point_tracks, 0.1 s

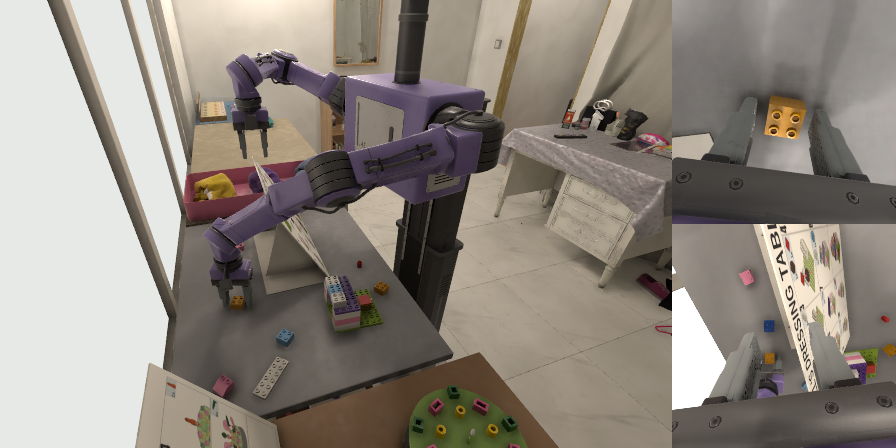R -234 -205 948, 0 85 53, 97 -12 21, 47. L -268 207 895, 0 85 52, -100 0 0, 51. Base. Camera 667, 0 -85 -53
0: (248.4, 108.9, 0.884)
1: (242.0, 152.8, 0.941)
2: (265.9, 150.9, 0.955)
10: (229.1, 264.5, 0.832)
11: (223.5, 299.1, 0.895)
12: (249.8, 299.0, 0.895)
base: (0.000, 0.000, 0.000)

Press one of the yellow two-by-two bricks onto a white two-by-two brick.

0: (248.4, 108.9, 0.885)
1: (242.0, 152.8, 0.941)
2: (265.9, 150.9, 0.955)
10: (229.3, 264.5, 0.832)
11: (223.7, 299.1, 0.895)
12: (249.9, 299.1, 0.895)
